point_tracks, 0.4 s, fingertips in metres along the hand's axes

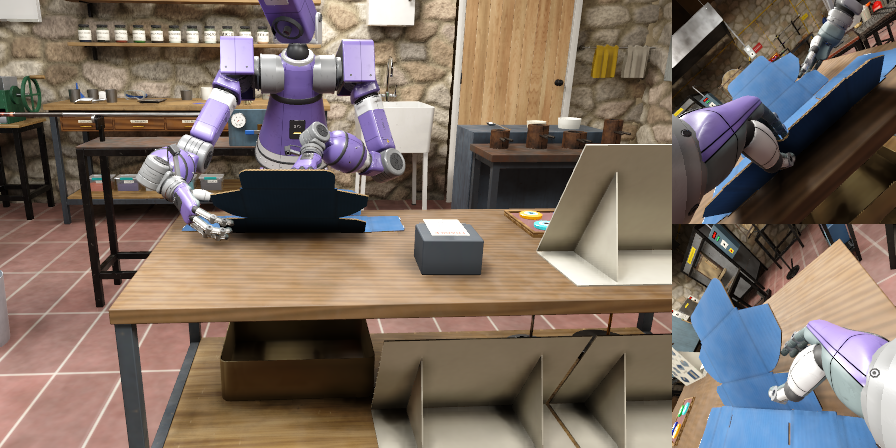R -248 -24 1288, 95 24 21, 1 62 -79, 60, tips 15 14 124, 21 85 126, 4 93 126, -12 98 122. L -93 -65 1494, 1 100 -7, 17 7 98, 21, tips 15 -29 124, 21 -64 125, 4 -66 125, -13 -67 122. Base. Camera 416, 1 -96 -29
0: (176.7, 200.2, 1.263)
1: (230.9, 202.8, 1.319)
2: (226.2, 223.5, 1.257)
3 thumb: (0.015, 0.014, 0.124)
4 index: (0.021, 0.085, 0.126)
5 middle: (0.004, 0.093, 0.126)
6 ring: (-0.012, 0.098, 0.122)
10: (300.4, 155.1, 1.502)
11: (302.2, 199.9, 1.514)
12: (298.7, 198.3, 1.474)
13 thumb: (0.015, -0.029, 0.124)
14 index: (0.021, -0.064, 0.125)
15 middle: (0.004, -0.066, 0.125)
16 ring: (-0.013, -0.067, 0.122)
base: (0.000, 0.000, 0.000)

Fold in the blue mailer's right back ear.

0: (174.7, 199.2, 1.269)
1: (227.9, 207.6, 1.319)
2: (223.2, 222.5, 1.264)
3 thumb: (0.015, 0.025, 0.122)
4 index: (0.021, 0.075, 0.125)
5 middle: (0.004, 0.085, 0.125)
6 ring: (-0.012, 0.080, 0.122)
10: (301.5, 155.5, 1.504)
11: (303.6, 200.3, 1.517)
12: (299.8, 198.4, 1.474)
13 thumb: (0.015, -0.027, 0.125)
14 index: (0.021, -0.066, 0.125)
15 middle: (0.004, -0.066, 0.126)
